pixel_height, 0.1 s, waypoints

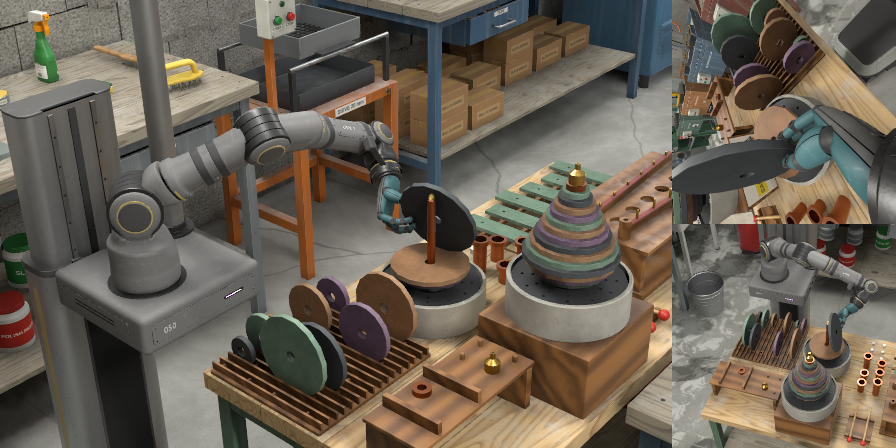R 109 922 1746, 63 2 -77, -45 82 -35, 1, tips -7 33 101, 17 43 103, 4 52 107. Base. Camera 1089, -2 47 88, 100 4 0

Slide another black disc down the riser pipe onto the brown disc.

R411216168500500500505t501497500i500502500m500503499 B500499500
